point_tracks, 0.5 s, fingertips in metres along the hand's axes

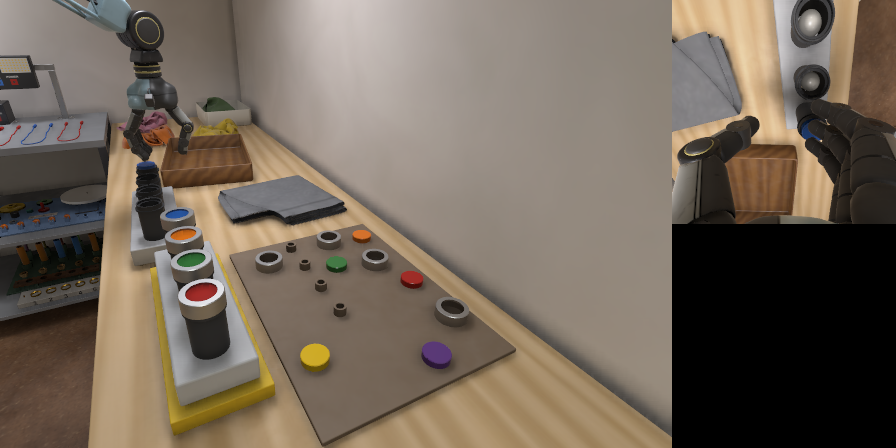R -456 -201 997, -1 88 47, -96 12 -26, 67, tips 0 -46 176, 30 44 178, 0 44 178, -30 44 178. Camera 1279, 2 -89 -46
0: (153.0, 100.0, 0.940)
1: (180.1, 145.8, 1.008)
2: (144.8, 148.1, 0.986)
3 thumb: (0.000, -0.046, 0.176)
4 index: (0.030, 0.044, 0.178)
5 middle: (0.000, 0.044, 0.178)
6 ring: (-0.030, 0.044, 0.178)

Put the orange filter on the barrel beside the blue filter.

0: (206.3, 108.8, 0.909)
1: (229.9, 157.4, 0.963)
2: (196.4, 156.3, 0.967)
3 thumb: (0.000, -0.047, 0.176)
6 ring: (-0.030, 0.045, 0.178)
